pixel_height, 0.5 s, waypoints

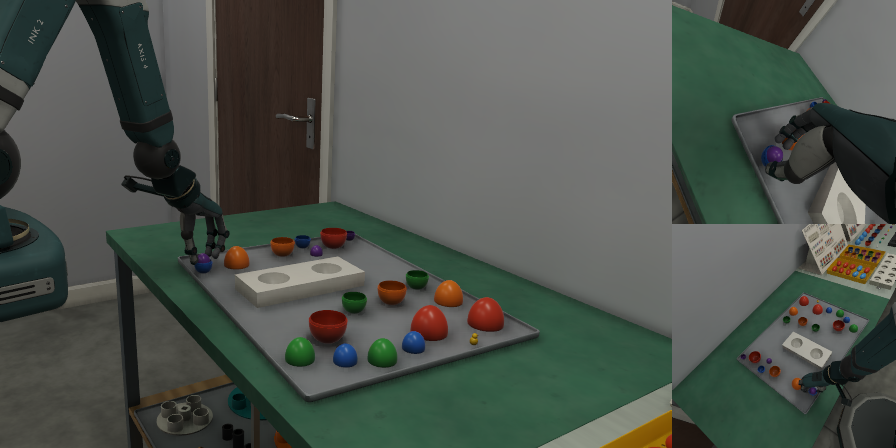R -242 398 1123, 0 100 0, 55 0 84, 31, tips 15 23 125, 24 69 126, 6 70 125. Base. Camera 440, 1 28 96, 100 -3 0

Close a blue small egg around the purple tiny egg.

R206243065500504500501t500499500i500501500m500500500
